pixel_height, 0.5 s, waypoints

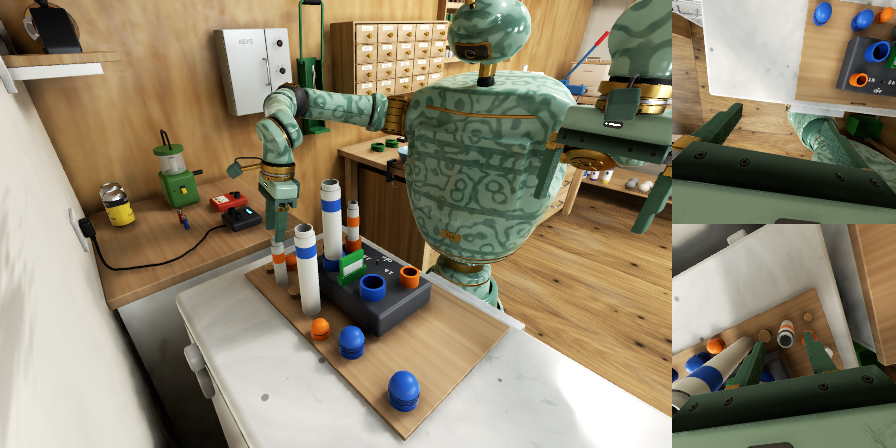R -147 361 624, -15 98 -9, -47 0 88, 53. L 330 206 398, -8 100 -5, -54 -1 84, 110. Camera 516, -2 49 87, 100 4 0

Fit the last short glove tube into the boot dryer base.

R276244115499500501487 L586204311500500500500
